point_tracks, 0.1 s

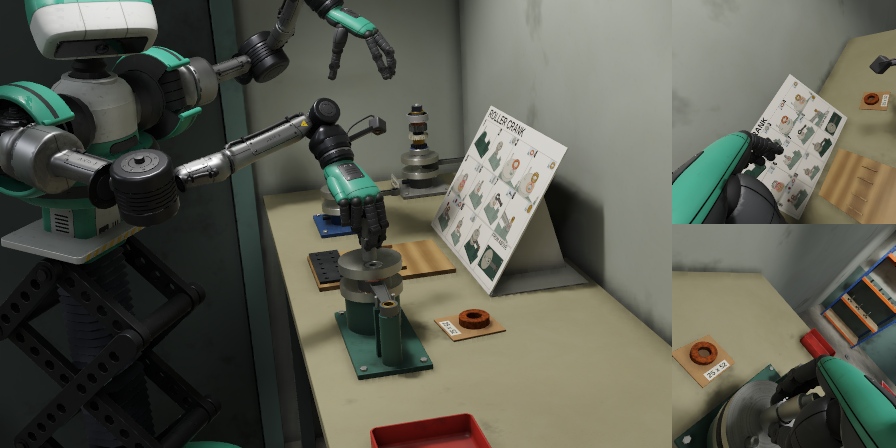R 54 27 1454, 9 95 30, 47 22 -86, 15, tips 15 31 124, 25 61 125, 6 62 125, -10 43 56, -22 42 51. L 47 -301 1737, 8 95 31, -92 -5 39, 96, tips 15 12 123, 21 -106 124, 4 -106 125, -13 -107 122, -28 -104 102. Base. Camera 660, -8 -94 -32
0: (361.0, 169.7, 1.418)
1: (361.9, 236.3, 1.469)
2: (372.4, 241.4, 1.439)
3: (0.015, 0.031, 0.124)
4: (0.025, 0.061, 0.125)
5: (0.006, 0.062, 0.125)
6: (-0.010, 0.043, 0.056)
7: (-0.022, 0.042, 0.051)
10: (353.8, 11.7, 1.699)
11: (331.9, 73.4, 1.760)
12: (385.5, 72.3, 1.714)
13: (0.015, 0.012, 0.123)
14: (0.021, -0.106, 0.124)
15: (0.004, -0.106, 0.125)
16: (-0.013, -0.107, 0.122)
17: (-0.028, -0.104, 0.102)
base: (0.000, 0.000, 0.000)

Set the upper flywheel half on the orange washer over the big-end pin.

0: (360.7, 166.9, 1.417)
1: (363.5, 234.7, 1.462)
2: (369.7, 237.7, 1.444)
3: (0.019, 0.062, 0.110)
4: (0.021, 0.044, 0.118)
5: (0.005, 0.045, 0.116)
6: (-0.011, 0.043, 0.056)
10: (353.4, 11.5, 1.700)
11: (331.6, 73.2, 1.760)
12: (385.2, 72.0, 1.715)
